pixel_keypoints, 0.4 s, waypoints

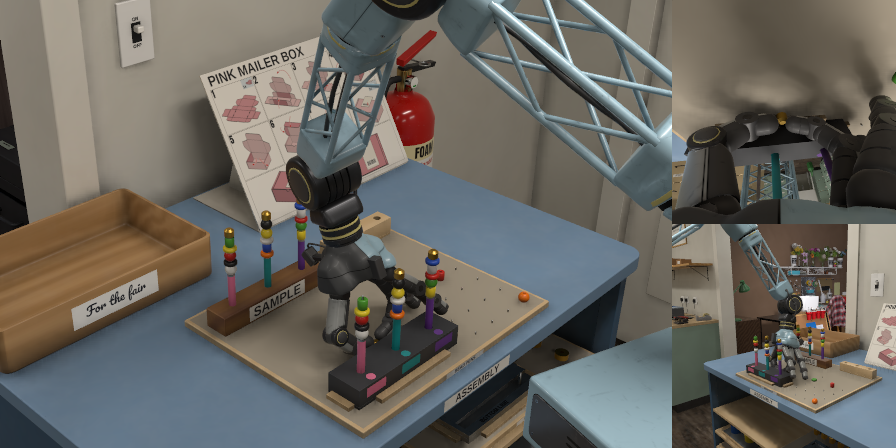R 61 178 1525, 28 90 34, 72 -43 54, 8, tips 0 -19 158, 30 114 166, 0 12 160, -30 114 166. Camera 919, 1 -87 -49

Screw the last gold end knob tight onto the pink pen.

R517555494534667495545655493t500500500i500495503m500498499r500494504
